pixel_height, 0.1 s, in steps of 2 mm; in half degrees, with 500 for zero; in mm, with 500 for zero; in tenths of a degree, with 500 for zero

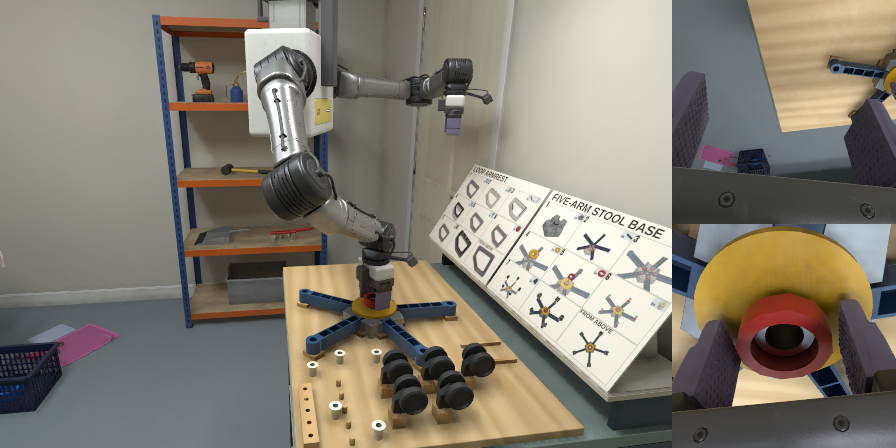R 104 496 975, 0 100 0, 45 0 -90, 68. L 363 94 1327, 0 100 0, -20 0 -98, 94. Base. Camera 1406, 0 29 96, 100 -1 0

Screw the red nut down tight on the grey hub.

R373297455500500500460 L451129656 B500500500
